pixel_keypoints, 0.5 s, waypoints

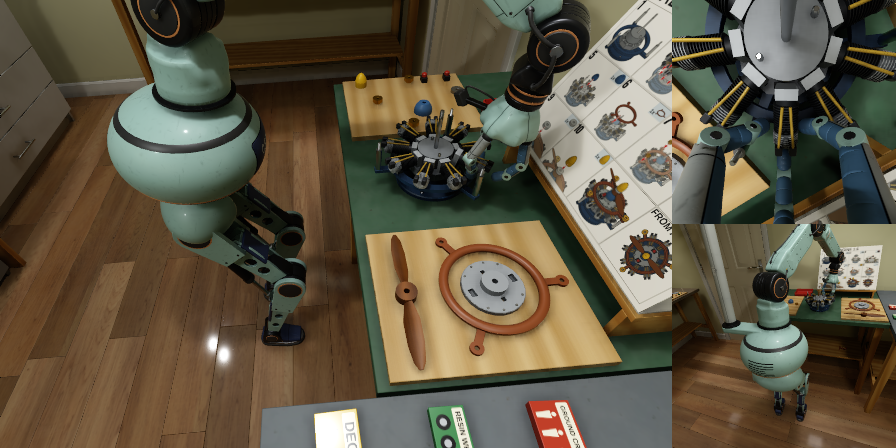R 278 -106 721, -10 59 80, 88 -32 35, 38, tips 0 -27 147, 23 14 147, -23 13 146. Base. Camera 1342, -4 -67 -74

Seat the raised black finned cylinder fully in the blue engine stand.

R674336501636419504652409497t500508500i495497500m507497500 B500500500
